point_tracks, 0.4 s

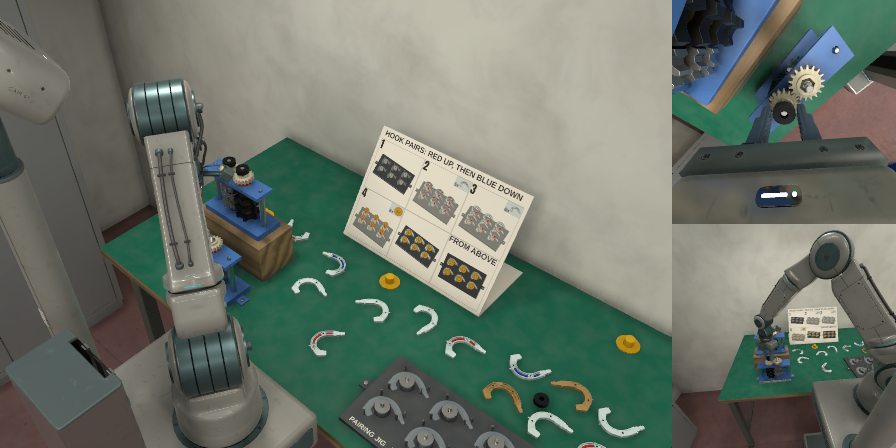R -318 2 1502, 1 75 66, 10 65 -75, 34. Base. Camera 1971, -1 -75 -66
0: (188.1, 182.1, 1.424)
1: (196.9, 216.1, 1.523)
2: (195.6, 231.6, 1.482)
base: (0.000, 0.000, 0.000)

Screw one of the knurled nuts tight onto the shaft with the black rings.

0: (187.9, 181.7, 1.423)
1: (193.3, 217.9, 1.517)
2: (199.1, 228.9, 1.487)
